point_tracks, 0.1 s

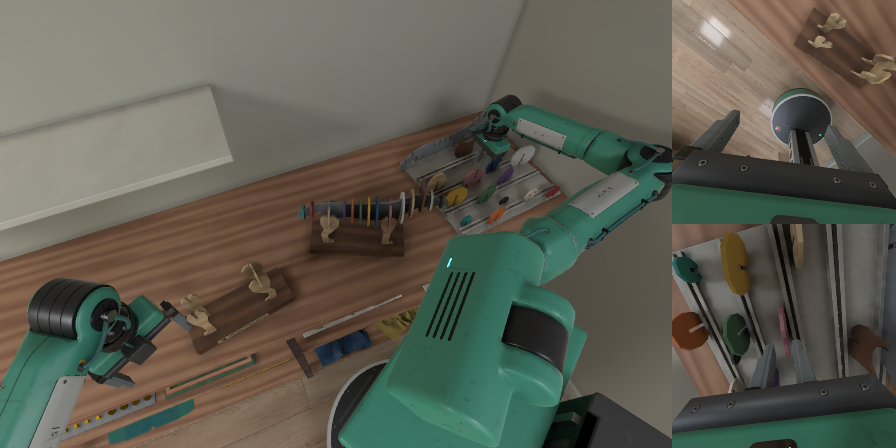R 480 -203 1153, 3 56 83, -40 -75 52, 22. L -311 221 604, 5 55 83, 62 -67 41, 110. Base. Camera 994, -4 -55 -83
0: (492.3, 133.9, 1.054)
1: (483.9, 166.1, 1.142)
2: (476.1, 157.6, 1.164)
10: (116.1, 329.7, 0.504)
11: (185.4, 321.1, 0.631)
12: (122.8, 382.4, 0.578)
base: (0.000, 0.000, 0.000)

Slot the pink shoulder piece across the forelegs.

0: (491.3, 136.1, 1.062)
1: (483.2, 167.8, 1.151)
2: (475.4, 159.4, 1.173)
10: (115.6, 330.0, 0.504)
11: (185.1, 321.3, 0.631)
12: (122.5, 382.7, 0.578)
base: (0.000, 0.000, 0.001)
